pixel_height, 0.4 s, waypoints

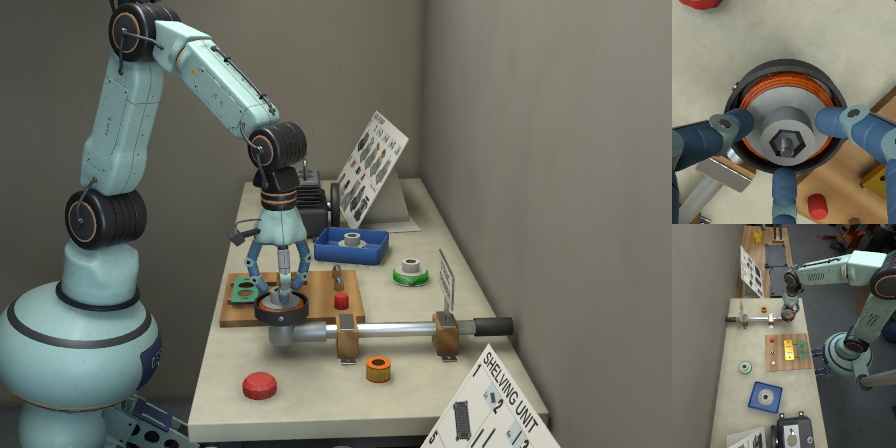R -99 545 1254, 0 100 0, -19 0 98, 47, tips 0 -31 147, 28 16 147, -27 16 147. Base. Camera 673, 0 32 95, 100 1 0

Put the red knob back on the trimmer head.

R271278166500492500523t500488499i509506500m489506500
